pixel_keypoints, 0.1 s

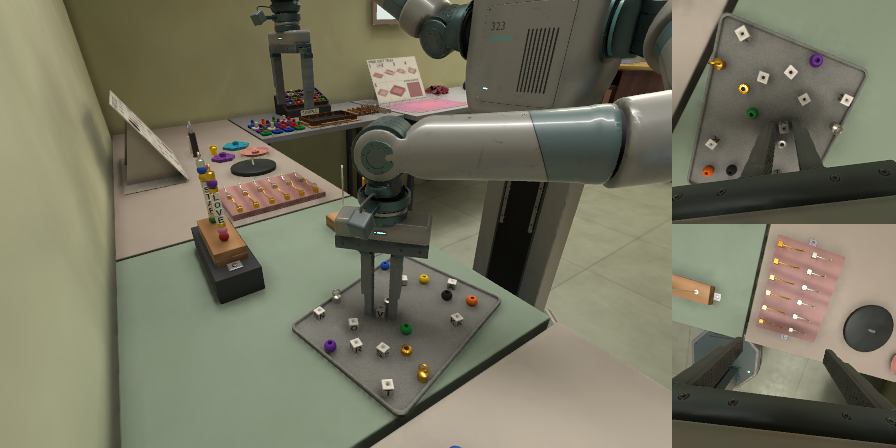R -111 -328 922, 4 88 47, -62 -35 70, 128. L 72 134 549, 4 88 47, -96 -10 27, 26. Base. Camera 400, -4 -88 -47

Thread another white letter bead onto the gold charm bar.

R453243500473321500444313500 L546528499535620496553626504 B500500500
